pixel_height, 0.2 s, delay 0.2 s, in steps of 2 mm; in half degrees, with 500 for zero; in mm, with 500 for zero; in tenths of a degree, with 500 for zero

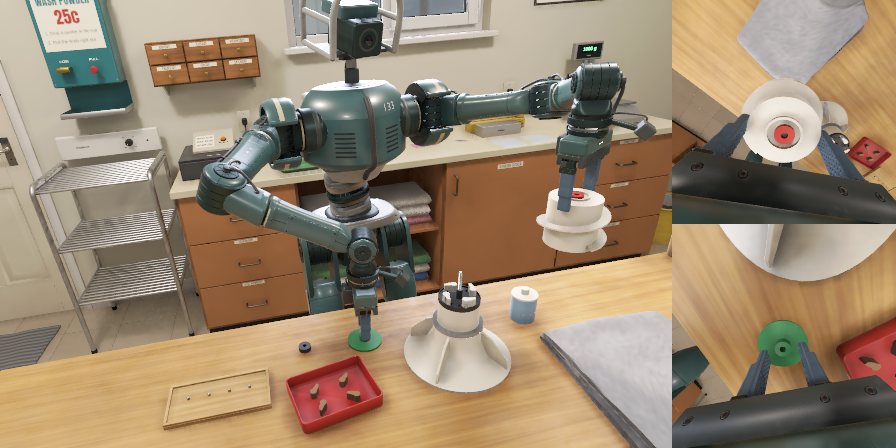R 18 629 785, -2 100 0, 6 0 -100, 40. L 433 338 771, 1 100 0, -76 1 -65, 93. Base. Camera 1508, -3 43 90, 100 7 0

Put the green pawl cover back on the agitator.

R363329435500500500500 L576195585500500500492 B500500500
